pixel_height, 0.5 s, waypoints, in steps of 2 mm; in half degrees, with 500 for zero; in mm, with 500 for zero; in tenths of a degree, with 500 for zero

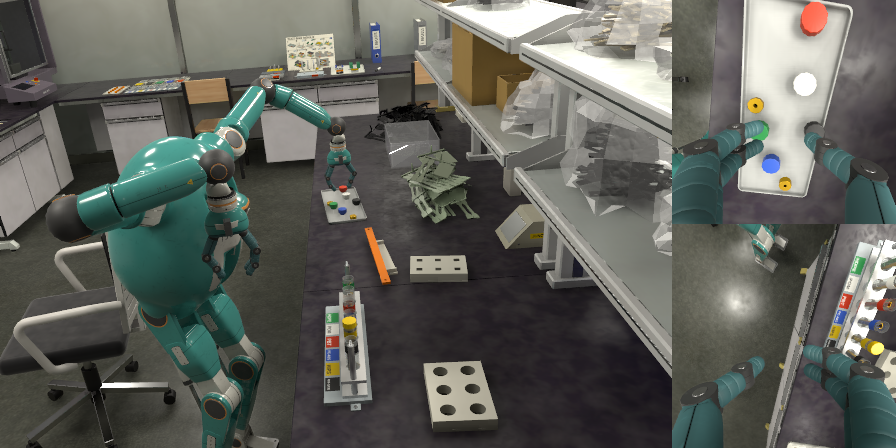R -270 602 1118, 0 100 0, 96 0 27, 42, tips 0 -30 146, 12 29 146, -12 29 147. L -47 816 2137, 0 100 0, 98 0 20, 44, tips 0 31 146, 12 -30 147, -12 -30 146. Base. Camera 1702, -3 42 91, 100 8 0

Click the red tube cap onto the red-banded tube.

R234268550500500500499t500501500i500500500m500500500 L342180427500500500499t500500500i500500500m500500500 B500500500
